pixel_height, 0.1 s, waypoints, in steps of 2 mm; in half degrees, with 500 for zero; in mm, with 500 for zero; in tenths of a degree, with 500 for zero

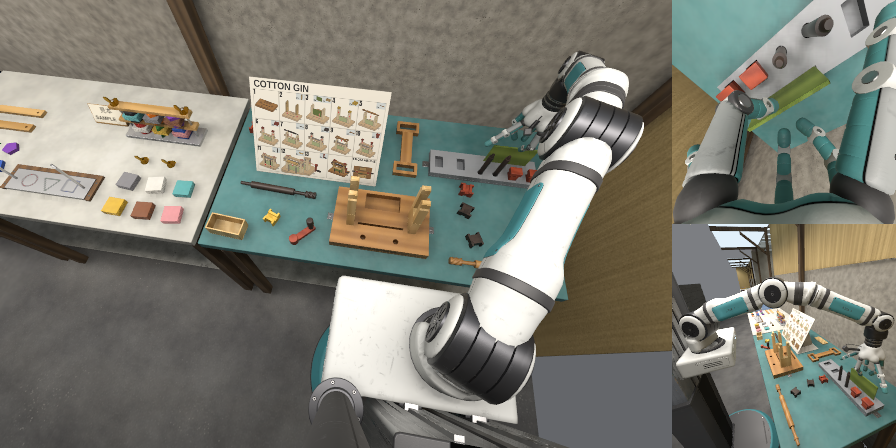R 587 729 639, 0 100 0, 15 0 99, 32, tips 0 -24 146, 113 -37 129, 14 19 147, -14 19 147, -113 -36 129. Base. Camera 1659, 0 90 43, 100 0 0

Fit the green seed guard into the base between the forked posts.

R515148448500500500499t500500500i500501500m499500499r500500500l500500500 B500500500
